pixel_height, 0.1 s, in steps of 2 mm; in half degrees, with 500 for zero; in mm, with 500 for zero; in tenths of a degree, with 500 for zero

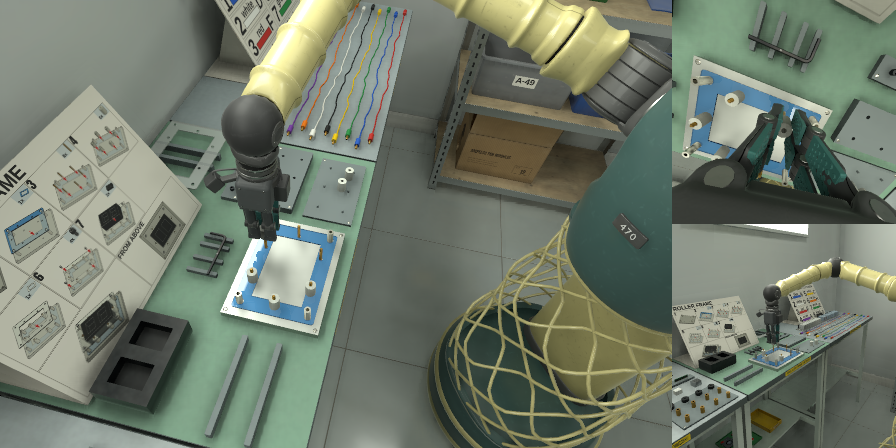R -92 628 497, 0 100 0, 13 0 99, 14. Base. Camera 1568, 5 77 63, 100 -6 0

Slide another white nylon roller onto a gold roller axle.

R263228467500500500495 B500500500
